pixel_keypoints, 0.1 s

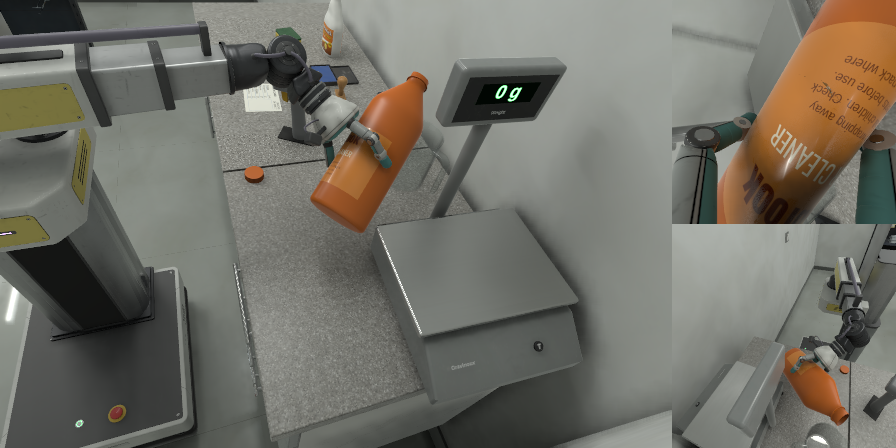R 72 -113 721, 67 71 21, -36 6 93, 85, tips 0 -41 149, 43 36 146, -45 30 147. Camera 660, 12 -63 -77

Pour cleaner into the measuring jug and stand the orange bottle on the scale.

R501343498552410505529428482t500525493i490477499m502486500
